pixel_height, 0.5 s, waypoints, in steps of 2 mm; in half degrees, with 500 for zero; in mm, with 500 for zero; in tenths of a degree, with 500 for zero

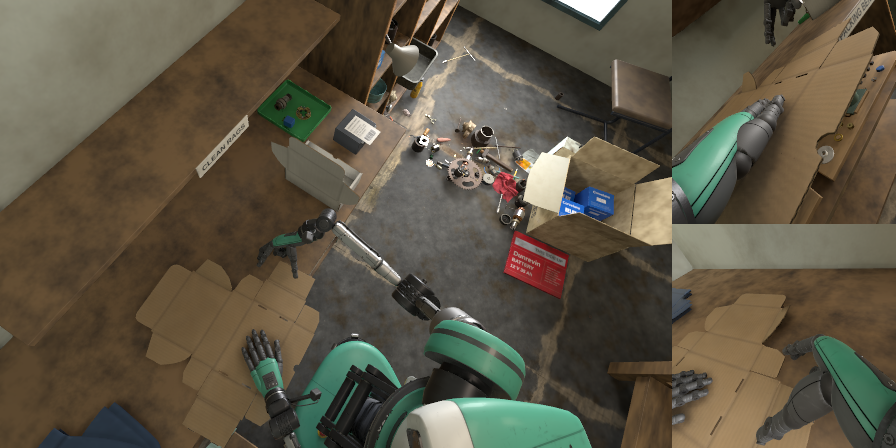R -40 1086 282, -17 69 -71, -93 13 35, 96, tips 15 -12 123, 24 104 125, 6 106 125, -10 40 67, -22 39 60. L -54 1208 18, -14 95 28, 39 31 -86, 30, tips 55 -104 74, 27 -143 97, 4 -154 101, -18 -144 98, -40 -122 85. Base. Camera 1965, 12 92 37, 99 -13 0

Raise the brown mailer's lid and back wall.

R269265434503514490500t500500500i500501500m500500500r499500500l500500500 L270363369491500494485t499500501i501506507m501521518r500509509l500499500 B500500500
